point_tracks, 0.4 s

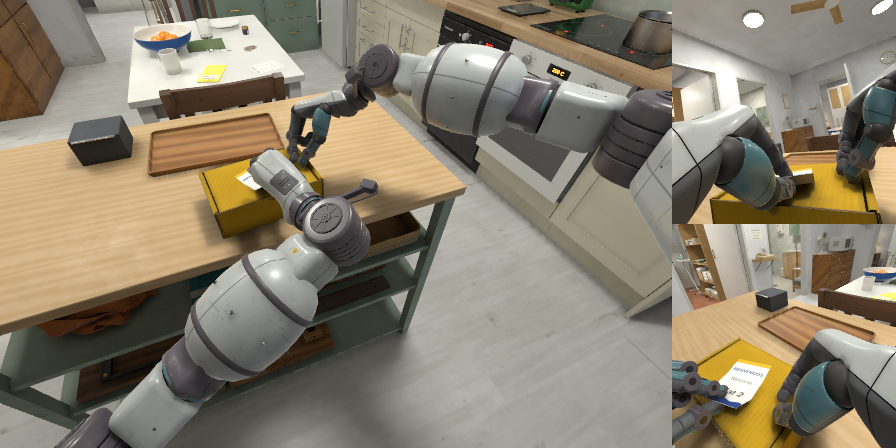R -84 -154 730, -35 90 28, -79 -44 43, 0, tips 21 46 153, 24 70 155, 8 55 93. L -130 -92 660, -30 -4 95, 69 68 25, 0, tips 22 -48 153, 25 -65 155, 9 -54 90. Base. Camera 515, 0 -69 -72
0: (315.5, 103.2, 0.697)
1: (301.4, 157.3, 0.726)
2: (295.0, 154.2, 0.735)
3: (0.021, 0.046, 0.153)
4: (0.024, 0.070, 0.155)
5: (0.008, 0.055, 0.093)
10: (280.2, 172.0, 0.546)
11: (275.7, 181.8, 0.663)
12: (268.6, 174.8, 0.658)
13: (0.022, -0.048, 0.153)
14: (0.025, -0.065, 0.155)
15: (0.009, -0.054, 0.090)
base: (0.000, 0.000, 0.000)

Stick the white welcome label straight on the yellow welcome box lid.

0: (315.5, 106.0, 0.701)
1: (301.7, 159.6, 0.730)
2: (295.1, 156.5, 0.739)
3: (0.016, 0.043, 0.153)
10: (274.3, 158.8, 0.536)
11: (270.9, 171.1, 0.653)
12: (263.6, 164.0, 0.648)
13: (0.023, -0.057, 0.150)
14: (0.027, -0.054, 0.152)
15: (0.009, -0.054, 0.084)
